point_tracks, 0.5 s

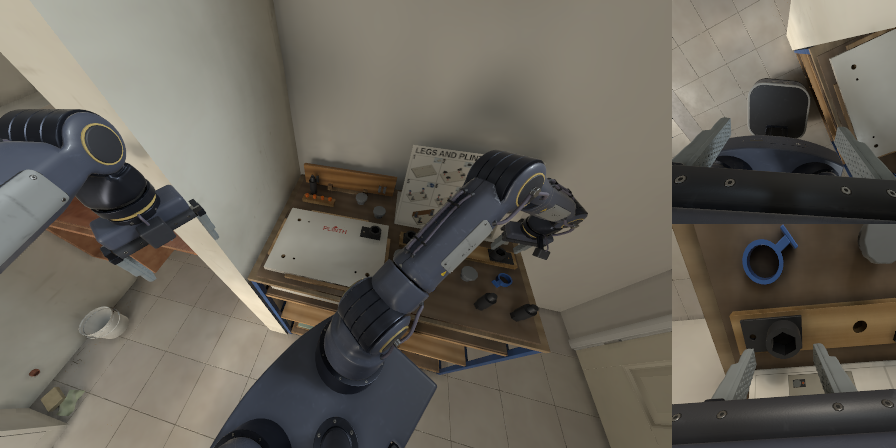R 567 79 749, 3 50 86, -97 -19 14, 60. L -285 52 416, 0 62 79, 69 -57 45, 110. Base. Head -46 52. Camera 726, 0 -61 -79
0: (530.8, 229.5, 0.645)
1: (517.8, 249.0, 0.743)
2: (491.9, 244.2, 0.754)
10: (135.8, 208.0, 0.321)
11: (213.8, 230.7, 0.444)
12: (143.7, 274.9, 0.387)
base: (0.000, 0.000, 0.000)
head: (-0.811, 0.909)

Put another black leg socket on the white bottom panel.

0: (522.8, 236.3, 0.672)
1: (511.3, 254.2, 0.770)
2: (486.4, 249.5, 0.781)
10: (135.8, 208.1, 0.321)
11: (213.8, 230.6, 0.444)
12: (143.8, 274.9, 0.387)
base: (0.000, 0.000, 0.001)
head: (-0.810, 0.908)
